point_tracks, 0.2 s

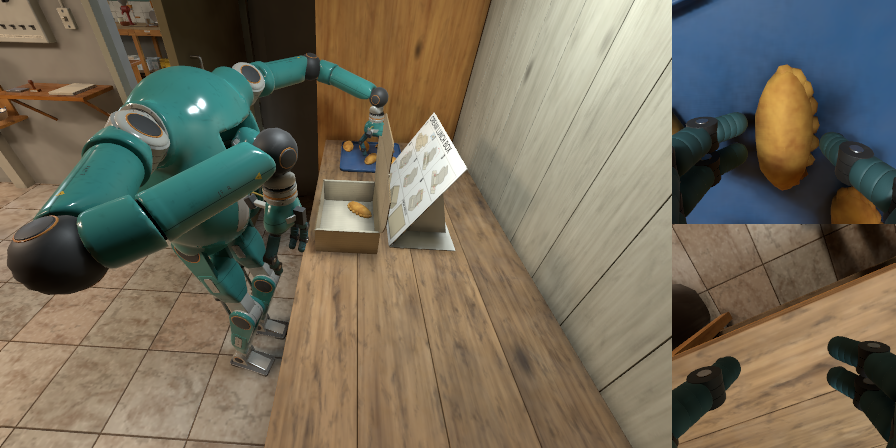R -100 67 626, -1 78 63, 39 -57 72, 58, tips 0 -38 145, 12 37 147, -12 37 147. L 154 -297 1282, -3 77 64, -89 -32 33, 48, tips 0 33 145, 12 -32 147, -12 -33 147. Base. Camera 599, 2 -78 -62
0: (281.3, 208.4, 0.550)
1: (277.1, 267.7, 0.597)
2: (296.2, 243.3, 0.654)
3: (0.000, -0.038, 0.145)
4: (0.012, 0.037, 0.147)
5: (-0.012, 0.037, 0.147)
10: (374.3, 126.1, 1.206)
11: (363.6, 151.7, 1.293)
12: (378.5, 155.5, 1.270)
13: (0.000, 0.033, 0.145)
14: (0.012, -0.032, 0.147)
15: (-0.012, -0.033, 0.147)
base: (0.000, 0.000, 0.000)

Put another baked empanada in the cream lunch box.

0: (281.2, 208.3, 0.550)
1: (276.9, 267.7, 0.597)
2: (296.1, 243.2, 0.654)
3: (0.000, -0.038, 0.146)
5: (-0.012, 0.038, 0.147)
10: (373.8, 129.3, 1.214)
11: (364.4, 154.7, 1.300)
12: (377.0, 157.9, 1.281)
13: (0.000, 0.028, 0.145)
14: (0.012, -0.026, 0.147)
15: (-0.012, -0.027, 0.147)
